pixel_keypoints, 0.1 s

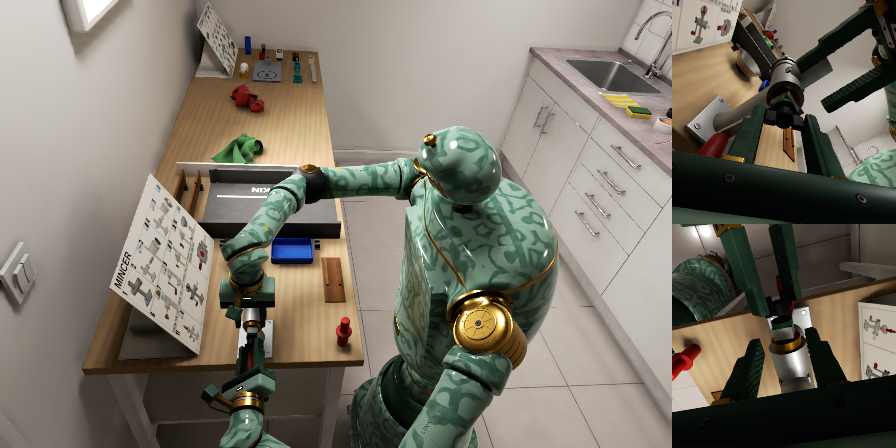R -189 215 996, -7 76 65, -99 0 -11, 42. L -189 276 999, -9 -65 76, 79 -51 -34, 37. Base. Camera 1811, 8 -76 -65

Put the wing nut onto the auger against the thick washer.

R410596509429648508401650509 L412759500422677502408690498 B500500500
